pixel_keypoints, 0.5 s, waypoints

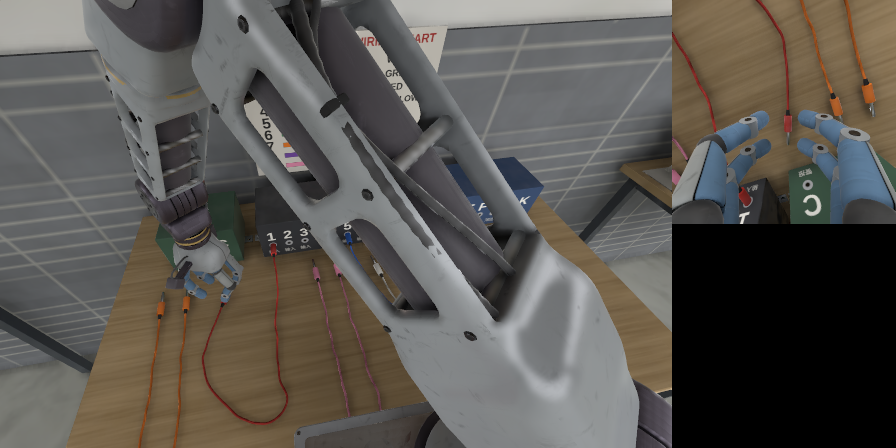R -250 132 640, -1 72 69, -99 -11 11, 32, tips 19 -24 147, 18 24 147, -18 24 147, -18 -24 147. Base. Head -10 47. Camera 637, 0 -68 -73

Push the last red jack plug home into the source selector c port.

R359548506387605506367600504t500501500i500499500m500500500r500500500 B500499500
